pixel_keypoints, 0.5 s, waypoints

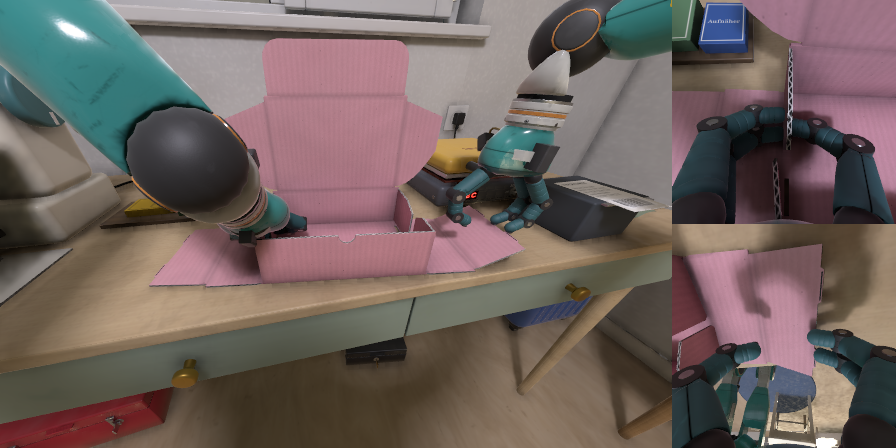R 231 4 357, -10 86 49, 99 5 11, 50, tips 0 -32 130, 12 31 131, -12 39 133. L -108 12 388, -3 24 97, 100 -4 4, 0, tips 0 9 128, 12 -6 130, -12 -6 131. Base. Head 0 31. Camera 988, 0 -85 -52

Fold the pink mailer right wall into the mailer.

R667364466611484471650487472t500499501i500500500m500492498 L415490524445514519430515518t500486491i500514492m500513491 B500500500
